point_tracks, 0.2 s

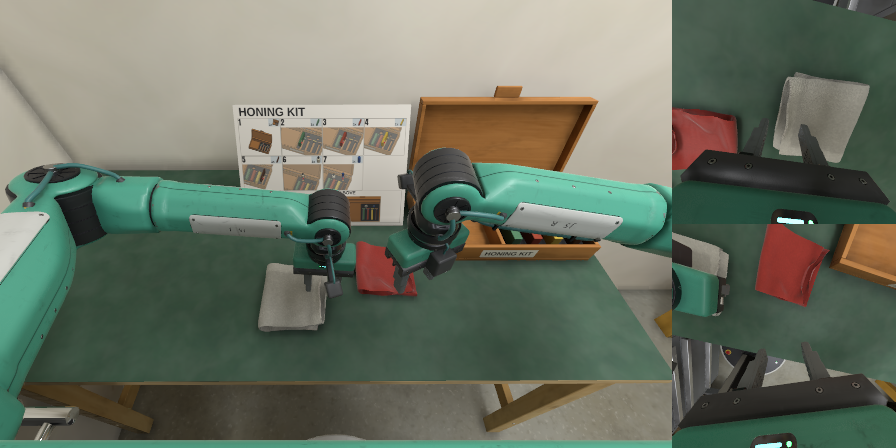R 134 92 534, 1 66 75, 90 -33 27, 50. L -29 128 653, -8 66 75, -100 -7 -4, 44. Base. Head 0 48. Camera 1434, 0 -66 -75
0: (428.9, 232.2, 0.444)
1: (396.3, 285.1, 0.525)
2: (430.9, 269.6, 0.544)
10: (324.1, 250.1, 0.563)
11: (305.7, 283.6, 0.651)
12: (336.6, 285.4, 0.654)
base: (0.000, 0.000, 0.000)
head: (0.000, 0.846)

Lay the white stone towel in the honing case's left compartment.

0: (428.6, 232.3, 0.444)
1: (396.2, 285.2, 0.525)
2: (430.7, 269.7, 0.544)
10: (312.5, 243.4, 0.548)
11: (299.2, 279.3, 0.639)
12: (332.3, 280.0, 0.638)
